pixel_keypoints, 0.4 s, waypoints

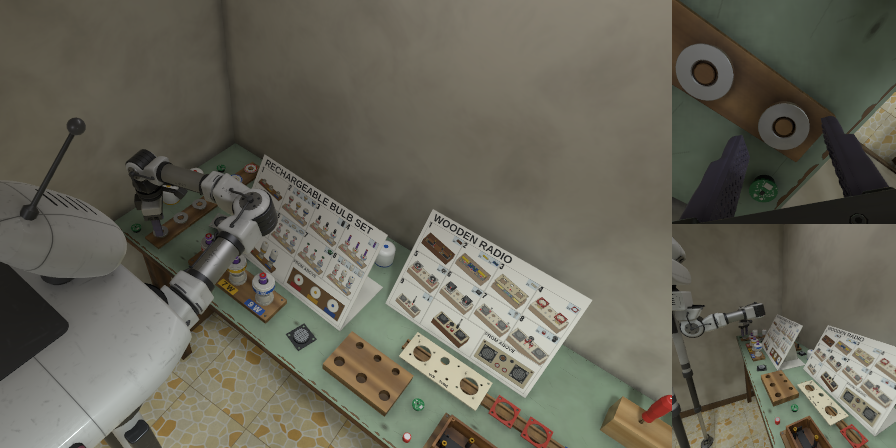R -510 -1 1488, -6 67 74, 21 73 -65, 56. Base. Camera 1199, 7 -67 -74

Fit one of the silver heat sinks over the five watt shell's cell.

R316464513
